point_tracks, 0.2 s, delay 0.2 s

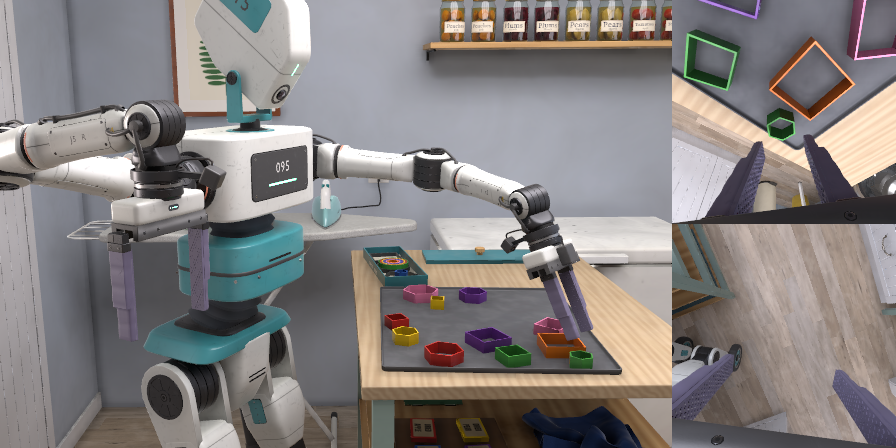R -232 124 978, 1 98 21, -50 18 -85, 128. L 461 199 1364, 33 94 -11, 67 -15 73, 51. Base. Camera 1418, -1 -98 -21
0: (160.2, 228.1, 0.953)
1: (200.9, 299.3, 1.040)
2: (124.7, 330.8, 0.915)
10: (554.4, 268.3, 1.377)
11: (585.1, 323.2, 1.389)
12: (569.4, 332.7, 1.338)
base: (0.000, 0.000, 0.000)

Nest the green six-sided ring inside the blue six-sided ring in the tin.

0: (160.0, 227.9, 0.953)
1: (200.8, 299.0, 1.041)
2: (124.6, 330.7, 0.915)
10: (558.7, 277.3, 1.371)
11: (590.2, 331.8, 1.383)
12: (575.0, 342.1, 1.332)
